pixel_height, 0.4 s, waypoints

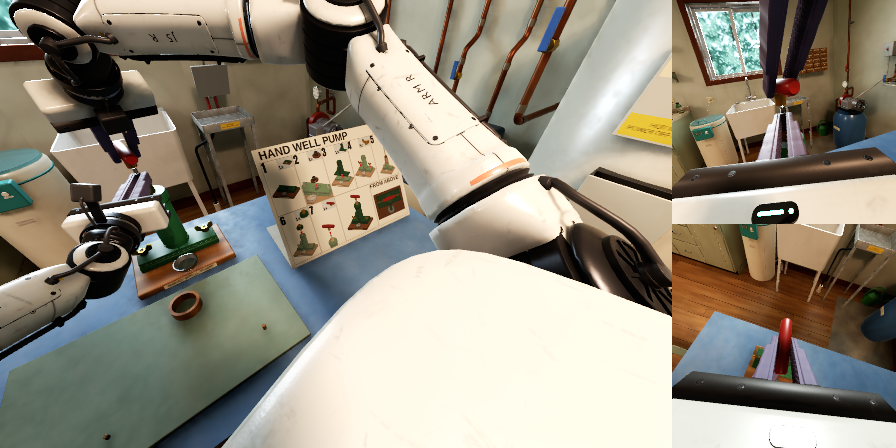R -416 198 453, -48 76 44, 68 0 73, 22. L -416 260 453, -35 0 94, 94 0 35, 9. Base. Head -55 40. Camera 491, 0 64 76, 100 0 0

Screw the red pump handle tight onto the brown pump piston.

R127157281500500500478 L140179231500500500497 B500500500
